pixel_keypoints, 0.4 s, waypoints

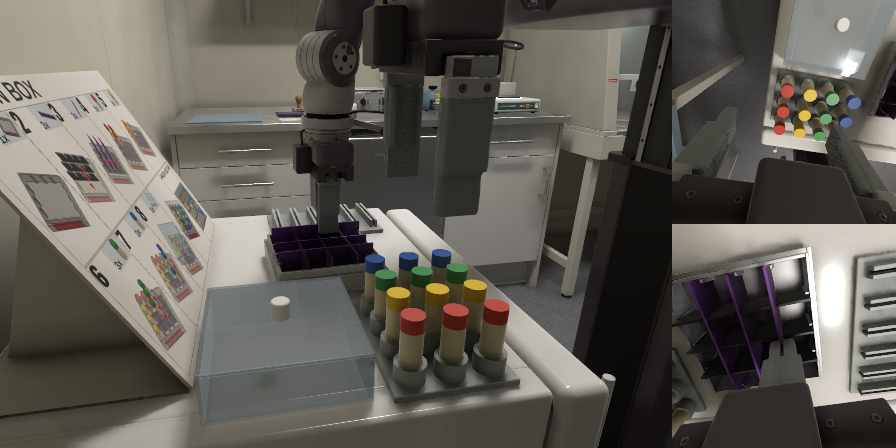R -13 -1 639, -1 94 34, -25 -33 91, 1. L 66 -35 330, 0 94 35, -20 -34 92, 94. Base. Camera 276, 0 -94 -34

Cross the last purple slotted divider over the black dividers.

R491384505491510508489505501 L599162500 B500500500
